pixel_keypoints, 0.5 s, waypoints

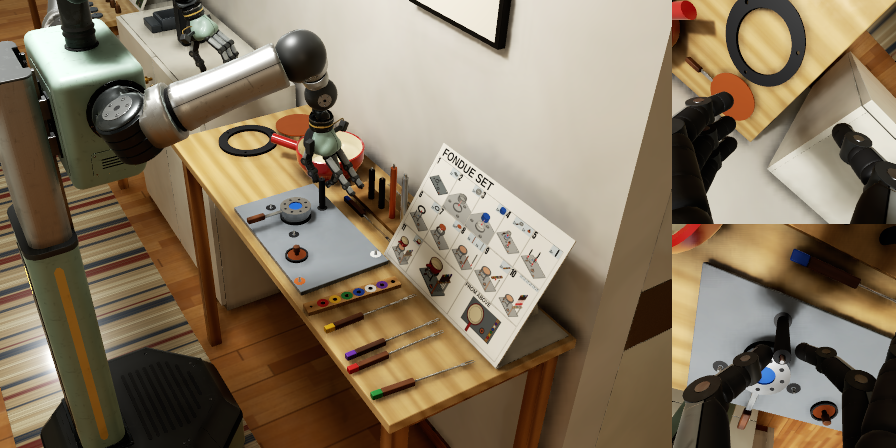R -34 -111 1915, 0 81 58, 82 33 -46, 20, tips 0 -20 145, 23 98 133, 0 18 146, -23 103 129. L -346 -462 2230, 33 81 48, -85 3 53, 88, tips 0 54 145, 23 -52 147, 0 -52 147, -23 -52 147. Base. Camera 1135, -1 -81 -59

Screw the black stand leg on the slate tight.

R484370500480429500490436501t500505500i500504496m500495499r500500500 L363203500365265501396257499t500500500i500500500m500500500r500500500 B500500500
